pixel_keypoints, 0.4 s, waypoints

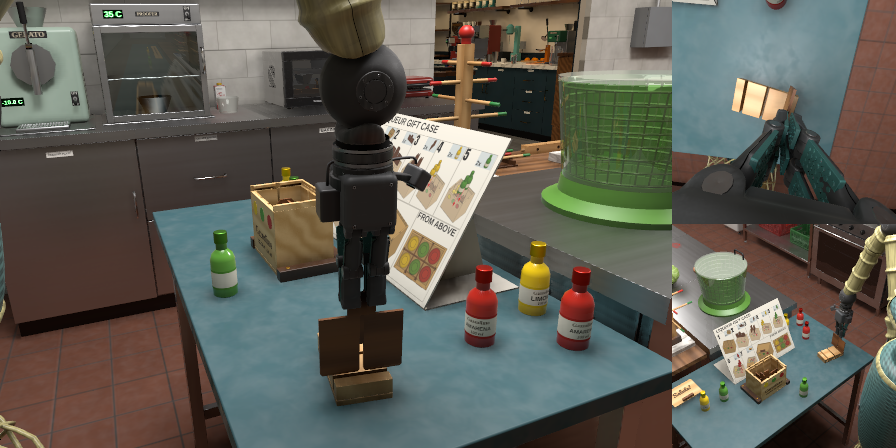R 30 76 626, 1 93 37, 21 36 -91, 3. Base. Camera 417, -2 -95 -32

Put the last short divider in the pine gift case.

R496345658495476640499482650 B500500500
